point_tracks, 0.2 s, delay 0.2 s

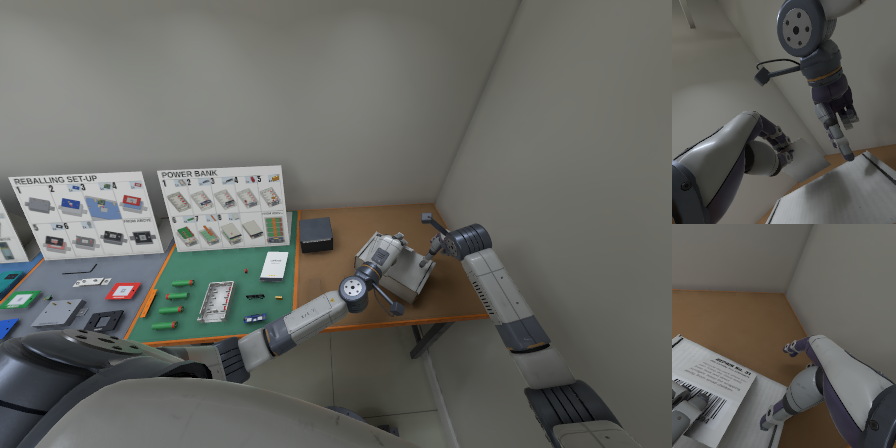R 302 92 725, -25 59 77, 60 -52 60, 96, tips 15 -13 123, 24 105 125, 6 106 125, -10 40 66, -22 39 60. L 192 65 674, 52 -12 85, -34 88 33, 0, tips 15 -43 124, 23 -54 125, 7 -53 126, -10 -43 56, -22 -42 50. Base. Camera 692, 0 -69 -72
0: (452.6, 230.5, 0.633)
1: (421.7, 262.8, 0.690)
2: (434.4, 241.2, 0.759)
3: (0.015, -0.013, 0.123)
4: (0.024, 0.105, 0.125)
5: (0.006, 0.106, 0.125)
6: (-0.010, 0.040, 0.066)
7: (-0.022, 0.039, 0.060)
10: (385.9, 254.0, 0.572)
11: (397.5, 247.5, 0.677)
12: (400.4, 241.8, 0.671)
13: (0.015, -0.043, 0.124)
14: (0.023, -0.054, 0.125)
15: (0.007, -0.053, 0.126)
16: (-0.010, -0.043, 0.056)
17: (-0.022, -0.042, 0.050)
base: (0.000, 0.000, 0.000)

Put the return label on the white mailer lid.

0: (452.5, 230.6, 0.633)
1: (421.7, 262.9, 0.690)
2: (434.4, 241.3, 0.760)
4: (0.024, 0.106, 0.125)
10: (382.1, 262.8, 0.587)
11: (394.1, 255.2, 0.692)
12: (396.9, 249.7, 0.686)
13: (0.018, -0.061, 0.116)
14: (0.021, -0.045, 0.121)
15: (0.005, -0.042, 0.120)
16: (-0.011, -0.042, 0.056)
17: (-0.021, -0.042, 0.051)
